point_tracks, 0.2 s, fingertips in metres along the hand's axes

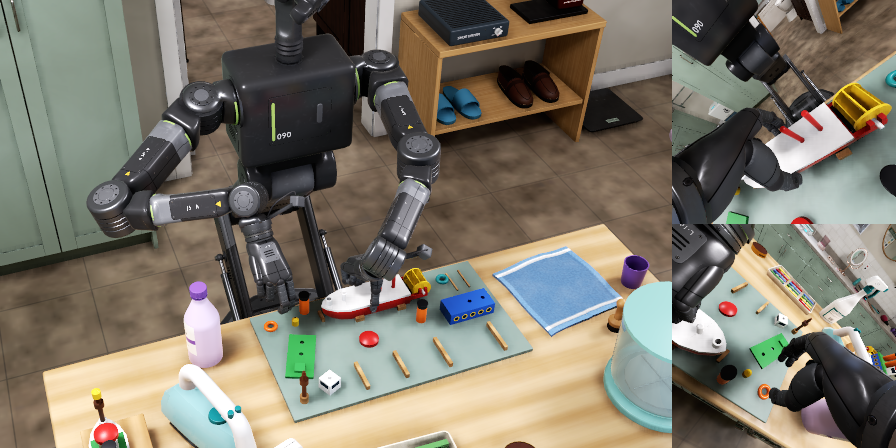R -120 156 1893, -1 78 63, 45 56 -69, 43, tips 15 18 124, 24 76 125, 6 76 125, -10 40 66, -21 39 59. L 66 154 1987, -3 77 63, 35 60 -72, 69, tips 15 -5 124, 24 -89 125, 6 -89 126, -10 -43 56, -22 -42 51. Base. Camera 1429, 1 -77 -64
0: (276.3, 253.7, 1.817)
1: (272.0, 287.7, 1.914)
2: (284.2, 306.3, 1.871)
3 thumb: (0.015, 0.018, 0.124)
4 index: (0.024, 0.076, 0.125)
5 middle: (0.006, 0.076, 0.125)
6 ring: (-0.010, 0.040, 0.066)
7 little: (-0.021, 0.039, 0.059)
10: (367.9, 251.6, 1.911)
11: (372.7, 306.0, 1.955)
12: (357.5, 279.6, 2.019)
13 thumb: (0.015, -0.005, 0.124)
14 index: (0.024, -0.089, 0.125)
15 middle: (0.006, -0.089, 0.126)
16 ring: (-0.010, -0.043, 0.056)
17 little: (-0.022, -0.042, 0.051)
base: (0.000, 0.000, 0.000)

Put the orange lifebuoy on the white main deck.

0: (272.4, 265.8, 1.842)
1: (268.3, 298.2, 1.940)
2: (279.9, 317.2, 1.896)
3 thumb: (0.015, 0.017, 0.124)
5 middle: (0.006, 0.075, 0.125)
10: (369.8, 246.1, 1.903)
11: (376.5, 302.4, 1.943)
12: (357.6, 272.9, 2.014)
13 thumb: (0.015, 0.002, 0.124)
14 index: (0.024, -0.095, 0.125)
15 middle: (0.006, -0.095, 0.126)
16 ring: (-0.010, -0.042, 0.059)
17 little: (-0.022, -0.041, 0.054)
